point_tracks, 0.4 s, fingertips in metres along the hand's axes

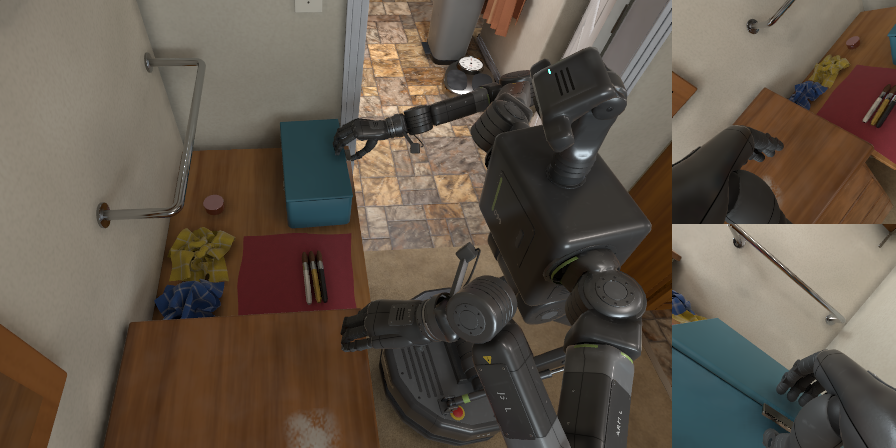R 29 -202 1267, -61 53 59, -78 -29 -55, 39, tips 15 20 124, 21 74 125, 4 74 125, -13 75 121, -27 77 110. L 81 190 742, -4 60 80, 97 23 -12, 96, tips 15 12 123, 21 -106 124, 4 -106 125, -13 -107 122, -28 -104 102. Base. Camera 1021, 3 -60 -80
0: (372.7, 124.9, 1.197)
1: (352.8, 156.5, 1.283)
2: (336.9, 148.7, 1.250)
3 thumb: (0.015, 0.020, 0.124)
4 index: (0.021, 0.074, 0.125)
5 middle: (0.004, 0.074, 0.125)
6 ring: (-0.013, 0.075, 0.121)
7 little: (-0.027, 0.077, 0.110)
10: (393.8, 303.4, 0.646)
11: (417.6, 344.8, 0.735)
12: (350.0, 327.0, 0.749)
13 thumb: (0.015, 0.012, 0.123)
14 index: (0.021, -0.106, 0.124)
15 middle: (0.004, -0.106, 0.125)
16 ring: (-0.013, -0.107, 0.122)
17 little: (-0.028, -0.104, 0.102)
base: (0.000, 0.000, 0.000)

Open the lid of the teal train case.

0: (369.0, 125.0, 1.195)
1: (349.4, 156.6, 1.282)
2: (333.4, 148.7, 1.249)
3 thumb: (0.015, 0.019, 0.124)
10: (393.6, 303.4, 0.646)
11: (417.6, 344.7, 0.735)
12: (349.9, 327.0, 0.749)
